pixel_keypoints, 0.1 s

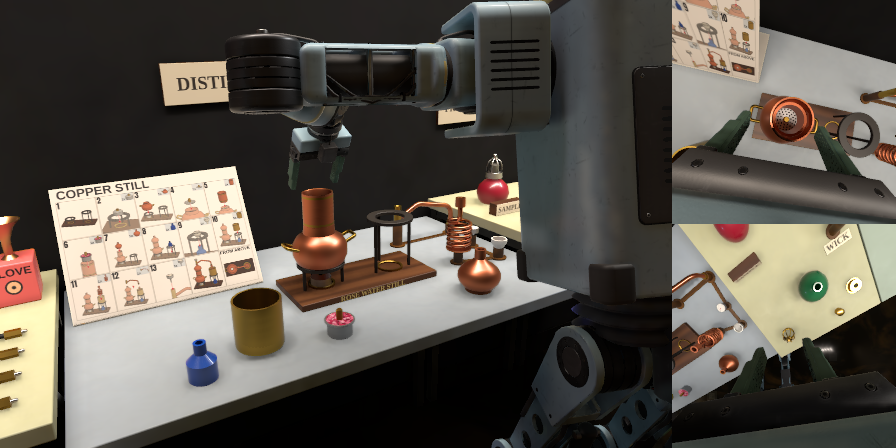R 614 -304 1268, 4 95 31, 99 -7 12, 50. L -47 -96 1079, -18 72 67, 89 -18 42, 88. Base. Camera 1257, -4 -95 -31

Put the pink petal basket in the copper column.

R746244500 L478363461485436451456443465 B500500500
